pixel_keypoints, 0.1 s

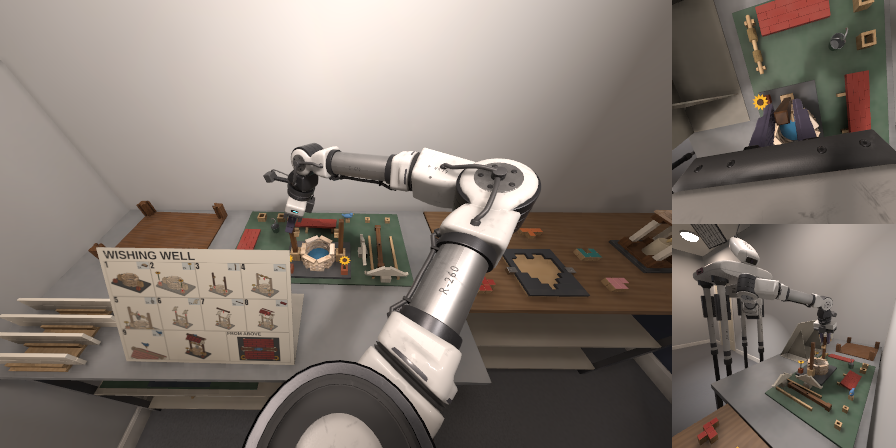R -135 2 664, -33 67 66, 3 -69 72, 25. Base. Camera 641, 0 -72 -70

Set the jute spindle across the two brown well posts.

R464448486 B500500500
